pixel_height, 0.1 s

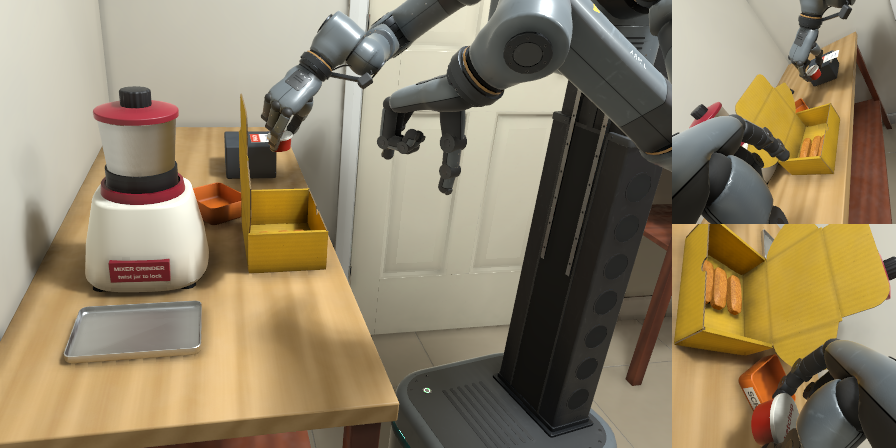R -91 327 1094, -32 91 26, -54 5 -84, 23, tips 16 18 123, 26 70 125, 6 45 63, -14 42 56. L 109 233 694, -8 99 13, 73 15 -67, 56, tips 17 3 124, 28 -96 125, 6 -44 75, -13 -40 67. Base. Camera 462, 2 42 91, 100 -5 0

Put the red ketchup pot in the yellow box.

R289141139501517500485t502510498i499489498m500500500r500500500 L413164229500500500501t500500500m500500500r500500500 B500500500
